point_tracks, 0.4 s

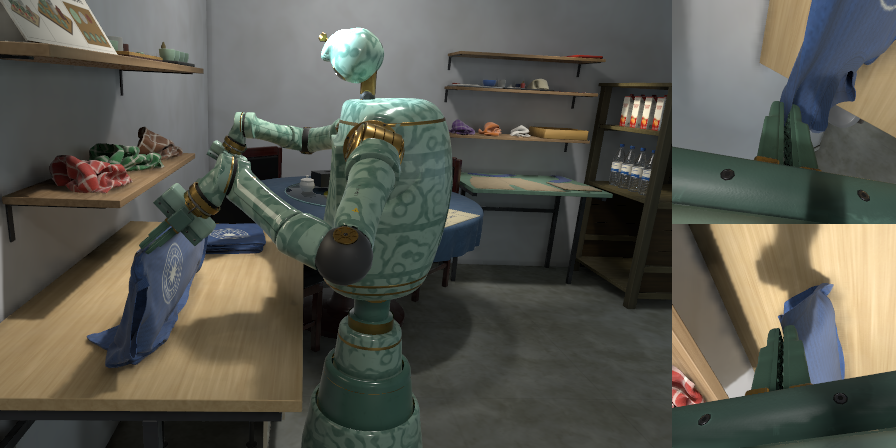R -385 -127 1586, -53 83 18, 84 51 17, 2. L -359 40 980, -78 61 14, 63 74 24, 3. Base. Camera 1397, 5 -96 -26
0: (230.1, 149.1, 1.564)
1: (207.8, 180.2, 1.584)
2: (214.1, 183.9, 1.588)
10: (194.2, 205.4, 0.964)
11: (152.3, 248.4, 0.983)
12: (143.6, 239.6, 0.978)
base: (0.000, 0.000, 0.000)

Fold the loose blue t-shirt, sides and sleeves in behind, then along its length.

0: (240.6, 164.9, 1.576)
1: (224.0, 198.8, 1.601)
2: (230.0, 201.2, 1.604)
10: (218.0, 230.4, 0.979)
11: (179.7, 275.3, 0.999)
12: (171.8, 268.4, 0.995)
